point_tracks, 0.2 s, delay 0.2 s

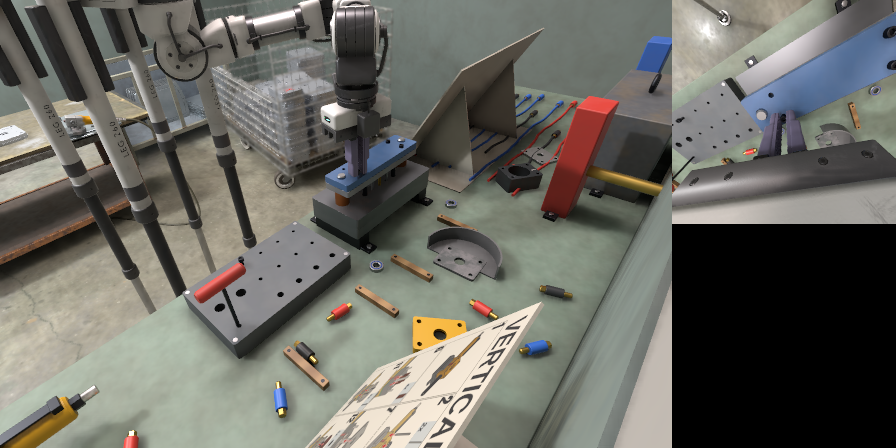R 39 -103 685, 5 78 62, 85 -36 38, 9. Base. Camera 1343, -5 -78 -62
0: (355.5, 101.7, 0.611)
1: (349.9, 168.8, 0.680)
2: (363.0, 164.0, 0.691)
base: (0.000, 0.000, 0.000)

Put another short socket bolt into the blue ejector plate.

0: (355.1, 101.3, 0.612)
1: (351.0, 171.6, 0.671)
2: (361.7, 160.5, 0.701)
